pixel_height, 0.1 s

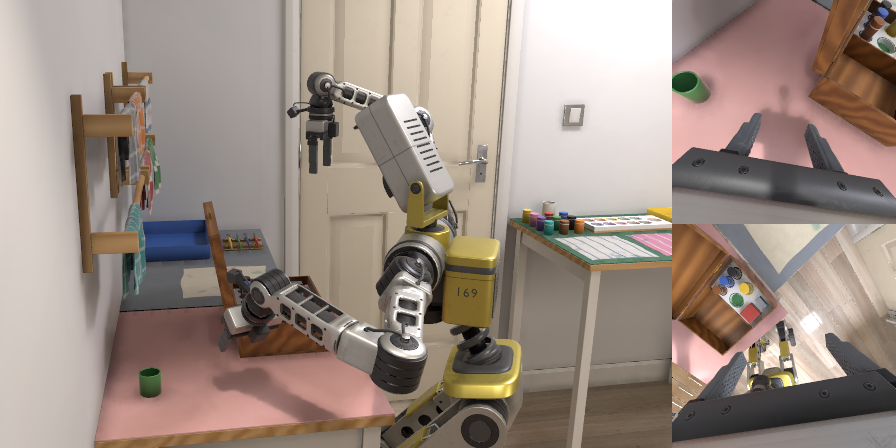R -35 339 1902, 0 100 0, 27 0 96, 110. L -189 622 1408, -37 75 55, 83 -1 56, 61. Base. Camera 716, 0 25 97, 100 -2 0

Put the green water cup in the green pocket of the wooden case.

L221352081499483500500 B500500500
